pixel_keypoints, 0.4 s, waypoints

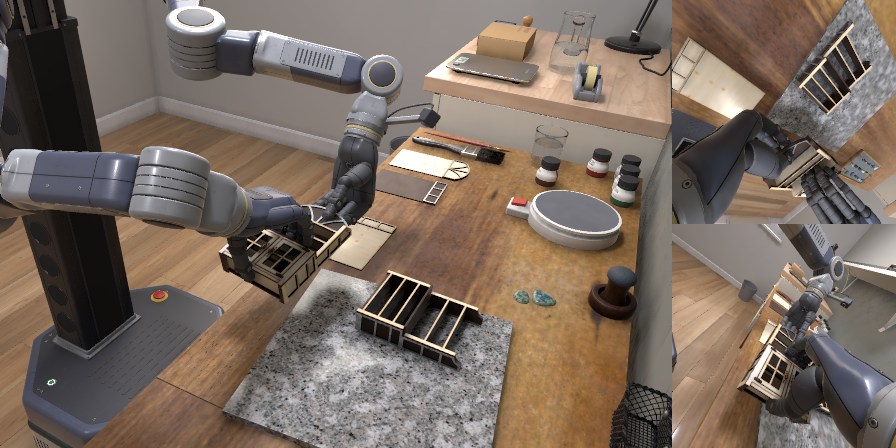R -91 38 735, 8 71 70, 54 -62 57, 60, tips 15 6 124, 21 81 125, 5 81 125, -13 80 122, -27 80 109. L -8 -9 812, -56 61 -56, -20 -75 -62, 0, tips 16 -39 123, 22 -54 125, 2 -52 124, -13 -49 122, -27 -50 110. Camera 548, 5 -84 -54

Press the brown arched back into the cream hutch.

R418436507420561512448514501t500545490i500479496m500488497r500493499l500499500 L535421500491479500494494500t503466481i497522489m502510495r501505498l500500500
